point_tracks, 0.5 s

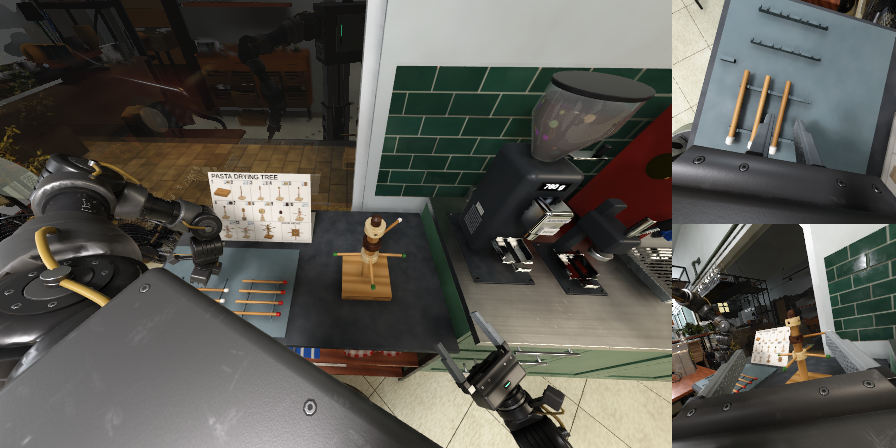R 267 234 484, -52 -78 36, 85 -40 35, 110. L -458 195 783, -41 62 66, 1 -73 69, 28. Base. Camera 1611, 0 -66 -75
0: (502.2, 389.4, 0.441)
1: (437.9, 349.3, 0.461)
2: (477.2, 315.0, 0.507)
10: (204.9, 261.1, 0.704)
11: (206.7, 272.7, 0.800)
12: (201.1, 284.9, 0.767)
base: (0.000, 0.000, 0.000)

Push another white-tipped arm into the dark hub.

0: (502.1, 389.2, 0.441)
1: (437.8, 349.1, 0.462)
2: (477.1, 314.9, 0.508)
10: (201.6, 267.2, 0.716)
11: (203.8, 276.5, 0.814)
12: (198.0, 288.9, 0.782)
